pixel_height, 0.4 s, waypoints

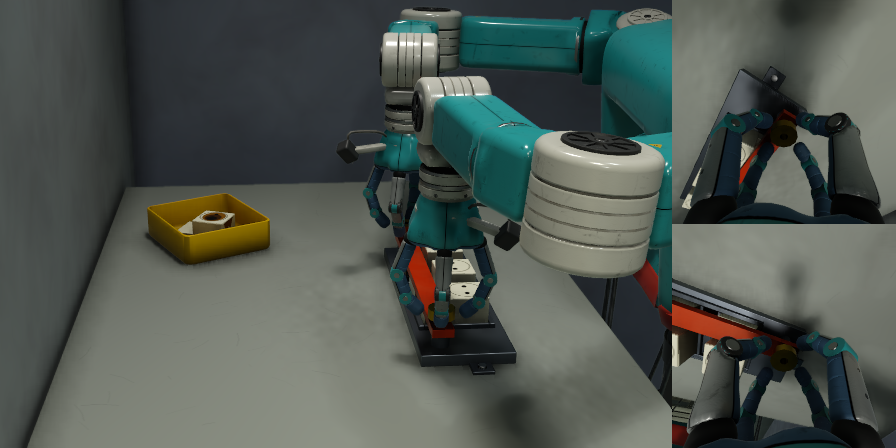R 92 448 1252, 0 100 0, 32 0 95, 41, tips 0 -27 123, 27 0 123, 0 27 123, -27 0 123. L 114 448 985, -1 100 0, -12 0 -99, 38, tips 0 26 123, 25 0 122, 0 -25 122, -25 0 122. Base. Camera 508, 0 34 94, 100 0 0

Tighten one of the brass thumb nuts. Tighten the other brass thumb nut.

R404221059500501500498t500502500i498500500m500498500r502500500 L441306058500500500501t500498501i500500501m500501501r500500501 B500500500
